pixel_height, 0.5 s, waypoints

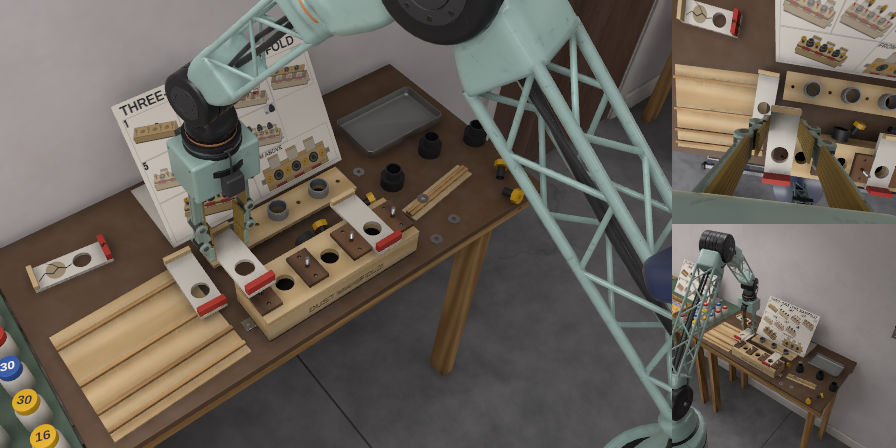R -184 975 778, -3 100 0, 79 2 62, 55. Camera 1117, 1 77 64, 100 -1 0

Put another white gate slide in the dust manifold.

R299204162499501498491
